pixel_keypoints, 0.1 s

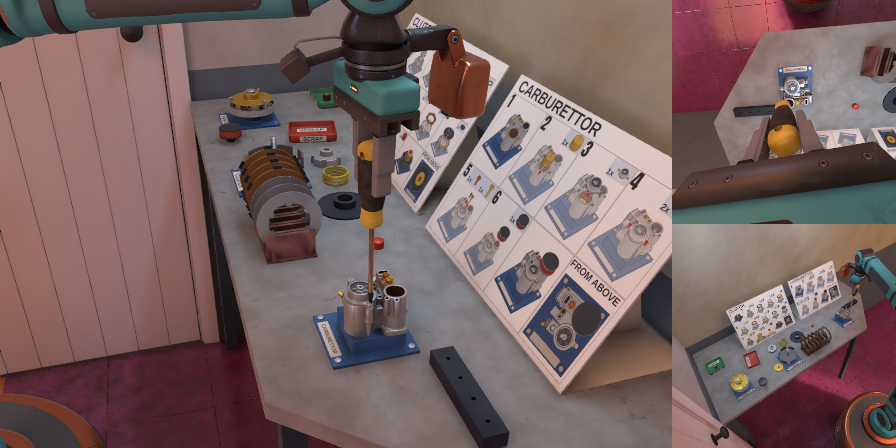R 41 -52 731, 0 87 50, -41 -45 79, 33. Camera 581, 0 -87 -50

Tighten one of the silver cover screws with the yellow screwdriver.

R536273497549437512517423484
